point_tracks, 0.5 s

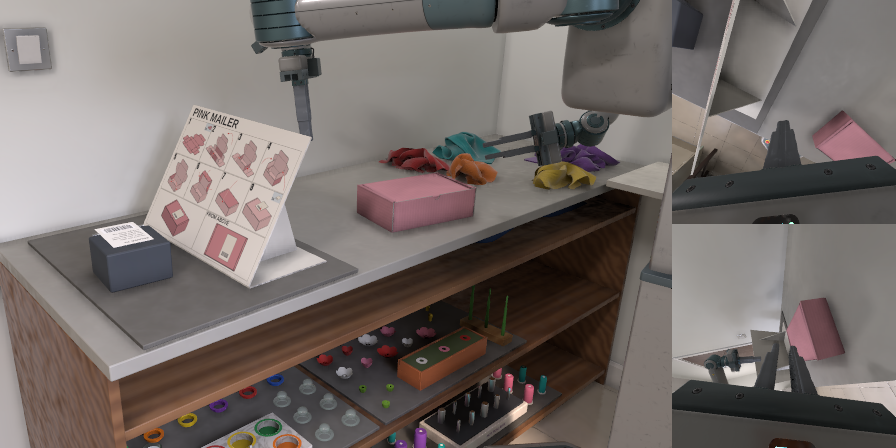R 384 -184 1602, -98 21 3, 21 98 7, 19. L -63 -189 1370, 10 96 24, 20 -26 94, 0. Base. Camera 1381, 2 -94 -35
0: (535.8, 139.4, 1.598)
1: (487.0, 141.9, 1.600)
2: (489.9, 157.2, 1.603)
10: (298.8, 77.5, 1.341)
11: (306.5, 134.1, 1.379)
12: (304.2, 135.3, 1.360)
base: (0.000, 0.000, 0.000)

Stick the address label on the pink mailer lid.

0: (535.7, 139.1, 1.595)
1: (486.8, 141.7, 1.597)
2: (489.8, 157.0, 1.600)
10: (297.8, 77.8, 1.337)
11: (305.7, 134.5, 1.376)
12: (303.3, 135.8, 1.357)
base: (-0.004, 0.095, -0.130)
